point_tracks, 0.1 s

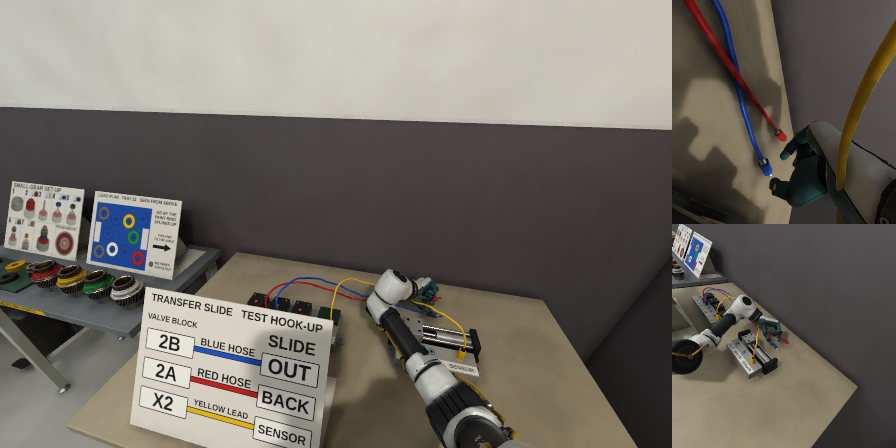R 304 265 797, 68 71 16, 29 -46 84, 16, tips 15 25 124, 15 69 125, 7 44 75, -10 40 66, -21 39 59. Base. Head -31 28. Camera 654, 1 -87 -49
0: (406.4, 280.6, 0.778)
1: (430.5, 310.4, 0.782)
2: (430.2, 302.0, 0.813)
3: (0.015, 0.025, 0.124)
4: (0.015, 0.069, 0.125)
5: (0.007, 0.044, 0.075)
6: (-0.010, 0.040, 0.066)
7: (-0.021, 0.039, 0.059)
base: (0.000, 0.000, 0.000)
head: (-0.550, 0.491)

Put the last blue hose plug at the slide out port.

0: (405.4, 284.9, 0.786)
1: (429.4, 314.4, 0.790)
2: (429.1, 305.9, 0.821)
7: (-0.021, 0.040, 0.059)
